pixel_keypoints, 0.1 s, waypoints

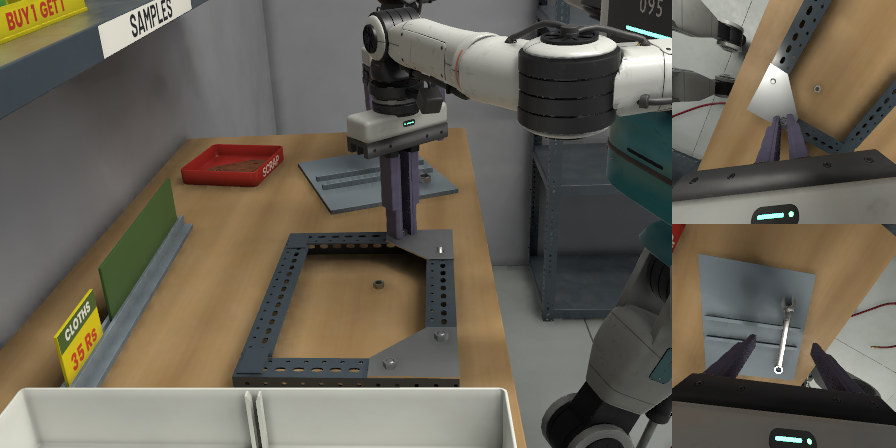R 126 -150 1315, 11 91 41, 96 -20 19, 102. L 90 3 1028, 7 91 41, -84 27 -46, 12. Base. Camera 478, -7 -91 -41

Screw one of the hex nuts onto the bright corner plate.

R566270500538380500603362500 L561376499557501508571500491 B500500500
